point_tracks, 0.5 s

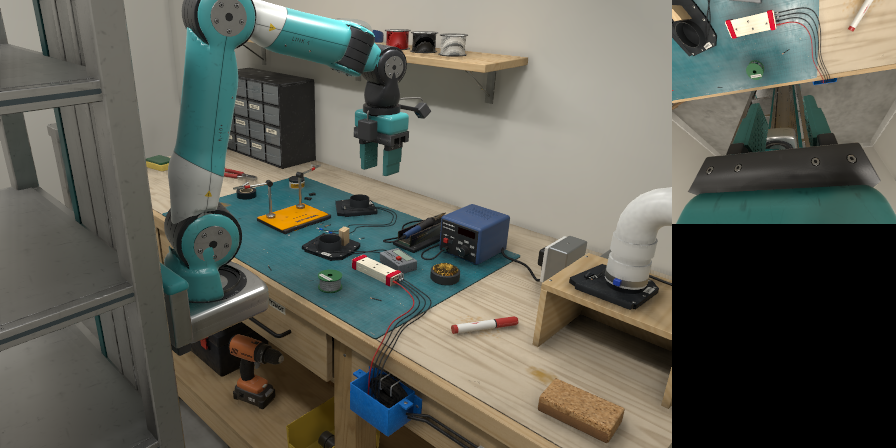R 85 -114 1116, 0 92 39, 69 28 -67, 46. Camera 1537, 0 -92 -39
0: (380.8, 101.7, 1.069)
1: (366.6, 160.2, 1.139)
2: (392.0, 167.6, 1.094)

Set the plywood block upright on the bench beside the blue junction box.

0: (363.5, 118.1, 1.179)
1: (350.8, 170.9, 1.246)
2: (374.8, 177.5, 1.205)
